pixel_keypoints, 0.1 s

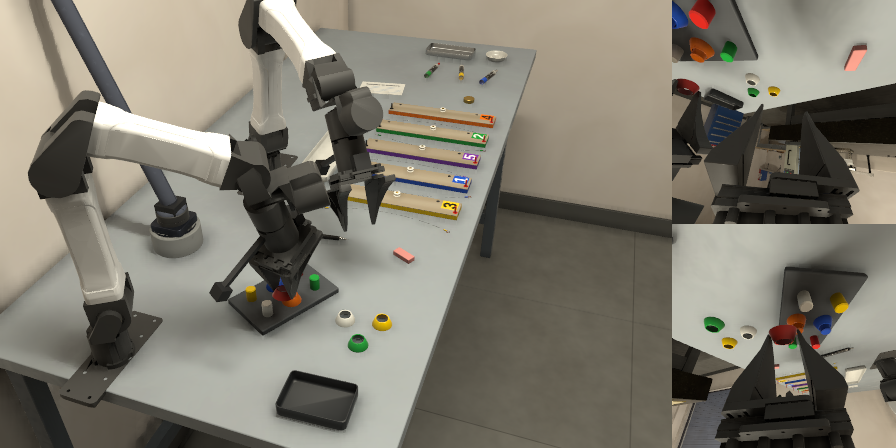R -88 109 1107, 22 59 78, -83 -30 46, 33. L 40 -4 1190, 23 97 3, 93 -23 30, 52. Camera 809, -3 -81 -58

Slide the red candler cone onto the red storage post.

R422505534459578523442561527 L513382516549466520517484515
